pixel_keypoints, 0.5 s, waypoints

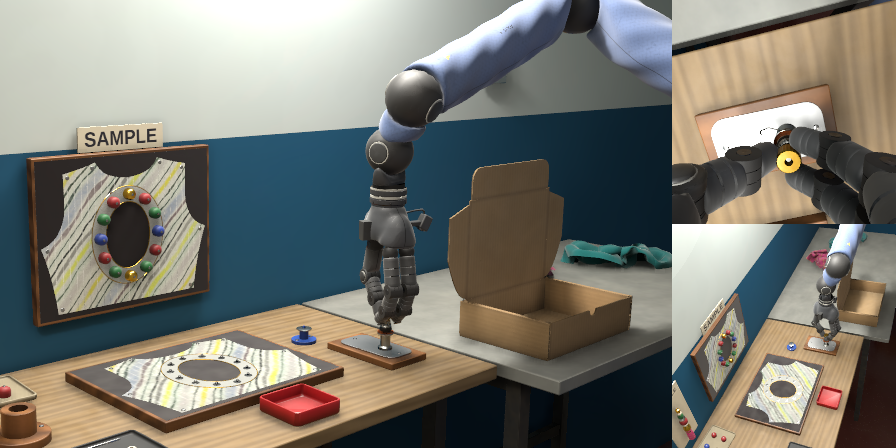R 81 142 1612, -2 98 19, 46 18 -87, 5, tips 0 -15 177, 15 13 178, -15 12 177. Camera 526, 2 -98 -19

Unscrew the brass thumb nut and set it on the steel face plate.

R550519499542624492554625505t500514494i500488495m500492497
